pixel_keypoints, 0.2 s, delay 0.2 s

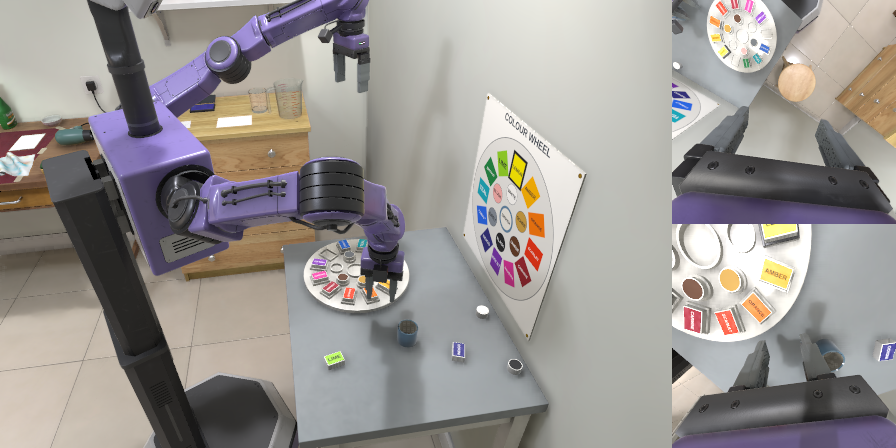R 109 168 1093, 3 81 59, 98 10 -18, 44. L 40 -376 1193, 3 81 59, -55 -48 69, 94. Base. Camera 864, -3 -81 -59

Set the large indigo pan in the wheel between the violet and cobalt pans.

R591573445573628448601634447 L514216500 B500500500
